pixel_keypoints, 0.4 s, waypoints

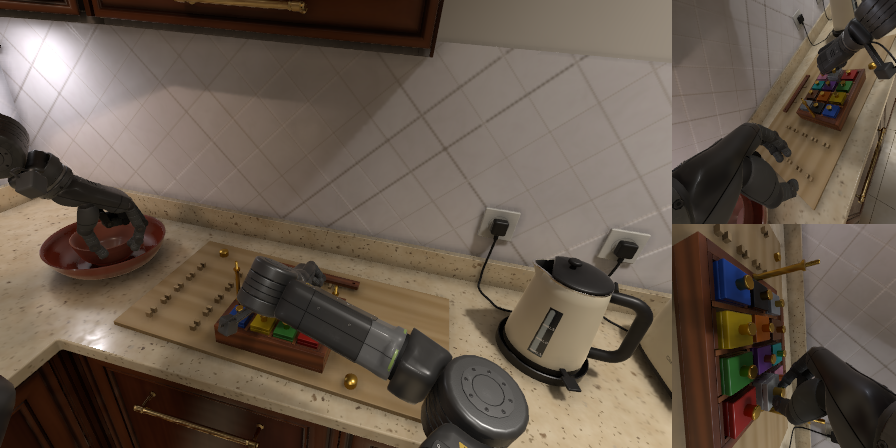R -36 166 699, 54 61 58, -30 -50 81, 2, tips 15 34 124, 16 57 125, 7 46 63, -10 42 56, -22 41 51. L -388 40 614, -8 87 48, -71 29 -64, 32, tips 15 -23 124, 24 -70 126, 6 -70 125, -10 -41 66, -21 -39 60. Base. Camera 588, 8 -87 -49

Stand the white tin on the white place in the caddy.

R443584510482633513480625506t501513496i502488496m500500500r500500500l500500500 L266439500268538503297526497t500500500i500500500m500500500r500500500l500500499 B500500500
